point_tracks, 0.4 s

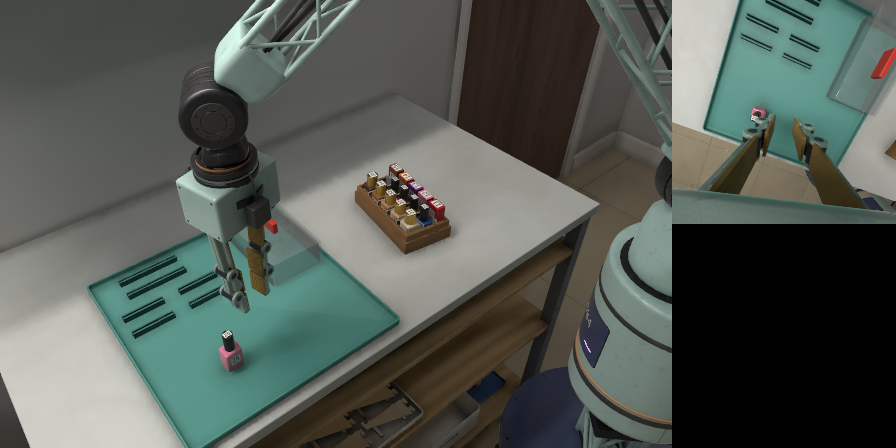R -141 106 961, 3 76 65, 61 -53 58, 36. Base. Camera 827, -2 -77 -64
0: (237.8, 233.2, 0.883)
1: (236.1, 298.4, 0.945)
2: (259.9, 277.9, 0.977)
base: (0.000, 0.000, 0.000)

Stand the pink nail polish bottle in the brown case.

0: (211.6, 260.9, 0.855)
1: (208.7, 325.8, 0.917)
2: (237.6, 306.7, 0.946)
